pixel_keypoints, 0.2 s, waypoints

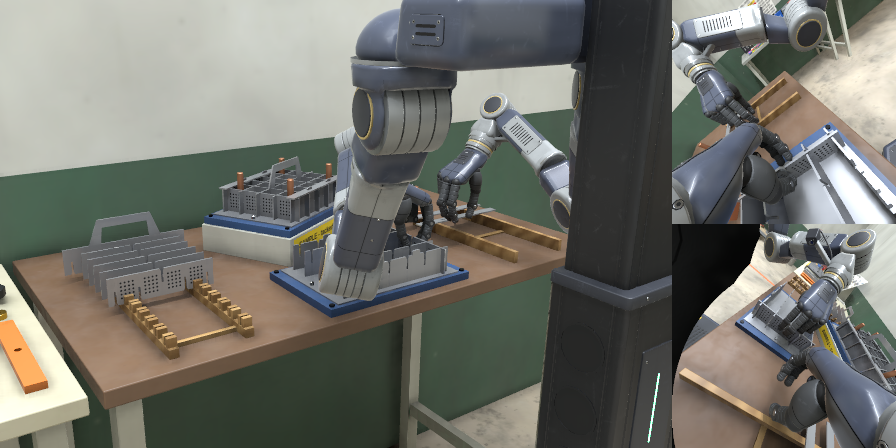R 268 -21 1512, 0 96 29, -83 17 -53, 32, tips 15 23 125, 23 70 125, 6 70 125, -10 40 67, -22 39 60. L 154 31 1396, 5 95 30, -84 20 -50, 20, tips 15 -29 124, 23 -64 126, 6 -64 125, -10 -41 65, -21 -38 61. Base. Camera 505, 0 -95 -30

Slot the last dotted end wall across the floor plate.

R626402500633481501613487499t500500499i500500500m500500500r499500500l500500500 L574423496567513496583507496t500501500i500499500m500500500r500500501l500499499 B500500500
